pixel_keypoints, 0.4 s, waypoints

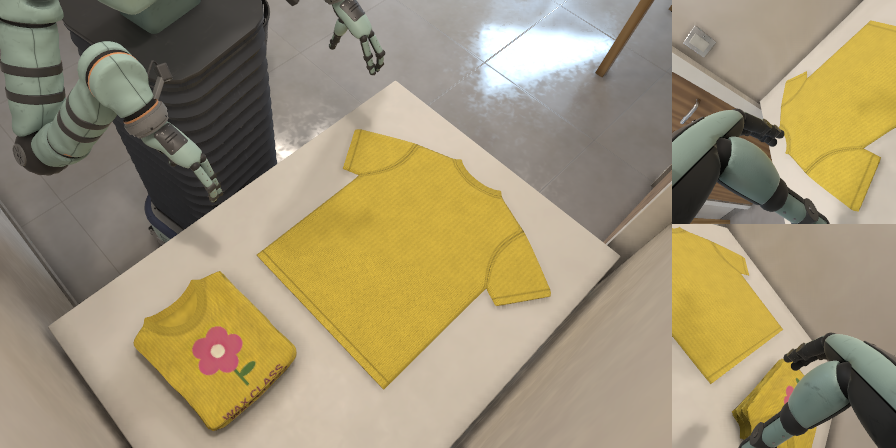R -233 -77 881, -4 48 87, 79 55 -27, 81, tips 13 -10 103, 18 89 104, 3 90 105. L 33 -320 1029, -4 48 87, -79 -55 27, 81, tips 13 10 103, 18 -89 104, 3 -90 105. Base. Camera 996, 4 -49 -87

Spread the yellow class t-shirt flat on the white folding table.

R343360500337405500381453500 L521171500496232500537268500 B534516414
